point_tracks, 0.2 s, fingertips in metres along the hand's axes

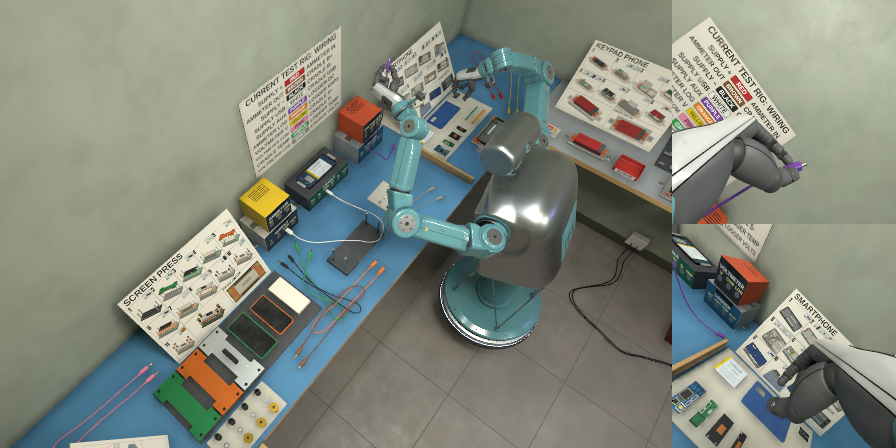R 486 -503 1791, -1 56 83, -83 -47 31, 11, tips 15 28 124, 15 65 125, 6 44 75. L 160 -481 1420, 17 -91 38, 99 14 -9, 0, tips 16 -36 124, 16 -57 125, 6 -45 62. Base. Camera 1474, -1 -53 -85
0: (467.2, 68.4, 1.692)
1: (463.1, 95.7, 1.787)
2: (455.9, 92.7, 1.796)
3 thumb: (0.015, 0.028, 0.124)
4 index: (0.015, 0.065, 0.125)
5 middle: (0.006, 0.044, 0.075)
10: (381.8, 99.0, 1.375)
11: (390.1, 67.9, 1.419)
12: (383.6, 67.2, 1.421)
13 thumb: (0.016, -0.036, 0.124)
14 index: (0.016, -0.057, 0.125)
15 middle: (0.006, -0.045, 0.062)
base: (0.000, 0.000, 0.000)

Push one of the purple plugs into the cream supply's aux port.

0: (467.2, 68.5, 1.692)
1: (463.1, 95.8, 1.786)
2: (455.8, 92.7, 1.796)
4 index: (0.014, 0.065, 0.126)
10: (381.8, 98.9, 1.375)
11: (390.1, 67.9, 1.419)
12: (383.6, 67.1, 1.421)
13 thumb: (0.017, -0.044, 0.122)
14 index: (0.017, -0.050, 0.123)
